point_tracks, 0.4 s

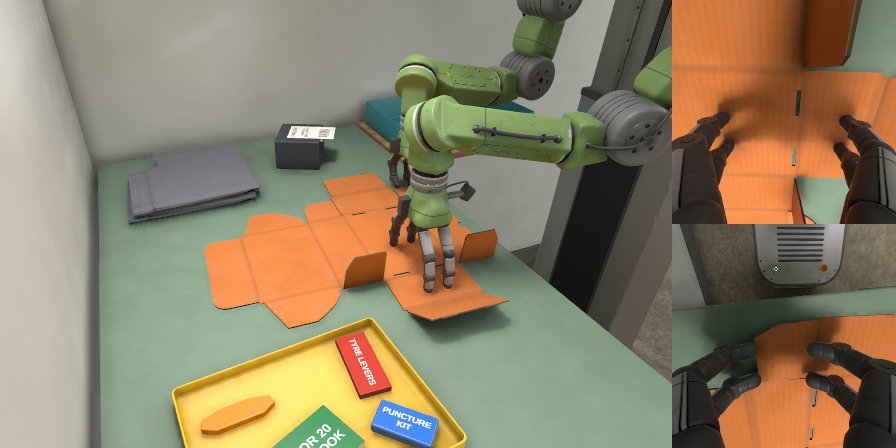R 169 -69 1094, 3 88 47, 31 44 -84, 49, tips 18 -34 133, 18 31 131, -18 31 131, -18 -33 132. L 149 63 872, 0 84 54, 32 51 -80, 123, tips 18 70 146, 18 -69 147, -18 -68 147, -18 69 146. Base. Camera 540, 0 -84 -54
0: (412.5, 141.0, 1.038)
1: (403.3, 186.4, 1.123)
2: (416.9, 198.3, 1.065)
3: (0.018, -0.034, 0.133)
4: (0.018, 0.031, 0.131)
5: (-0.018, 0.031, 0.131)
6: (-0.018, -0.033, 0.132)
10: (425.2, 200.2, 0.807)
11: (437.6, 282.4, 0.815)
12: (401.1, 236.7, 0.928)
13: (0.018, 0.070, 0.146)
14: (0.018, -0.069, 0.147)
15: (-0.018, -0.068, 0.147)
16: (-0.018, 0.069, 0.146)
base: (0.000, 0.000, 0.000)

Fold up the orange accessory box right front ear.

0: (417.0, 129.8, 1.005)
1: (408.9, 178.8, 1.084)
2: (419.9, 187.8, 1.039)
3: (0.018, -0.024, 0.129)
4: (0.018, 0.031, 0.130)
5: (-0.018, 0.031, 0.130)
6: (-0.018, -0.026, 0.130)
10: (425.9, 208.5, 0.815)
11: (436.8, 287.0, 0.828)
12: (404.2, 246.2, 0.930)
13: (0.017, 0.066, 0.148)
14: (0.018, -0.065, 0.148)
16: (-0.018, 0.066, 0.147)
